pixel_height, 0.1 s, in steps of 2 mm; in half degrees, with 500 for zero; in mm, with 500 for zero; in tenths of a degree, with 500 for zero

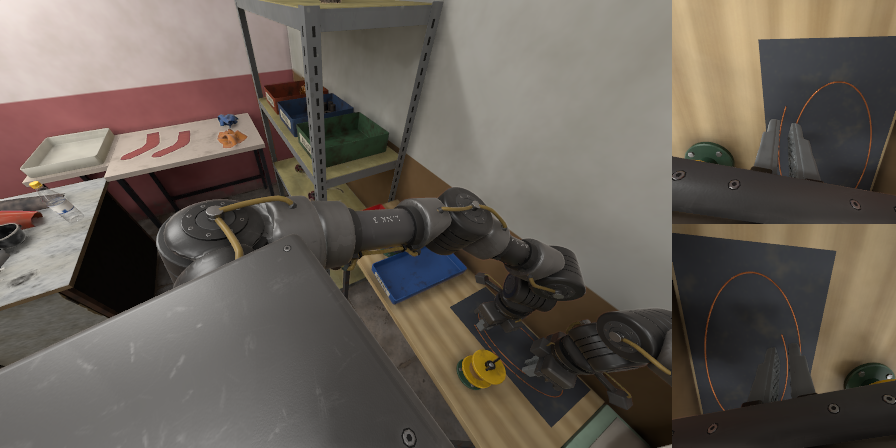R 499 671 122, -1 100 2, -72 1 -70, 12. L 428 671 226, 1 100 -2, 98 0 20, 12. Base. Camera 1532, 0 73 68, 100 0 0

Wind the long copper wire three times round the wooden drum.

R524367422499501500500 L481326422500501500500
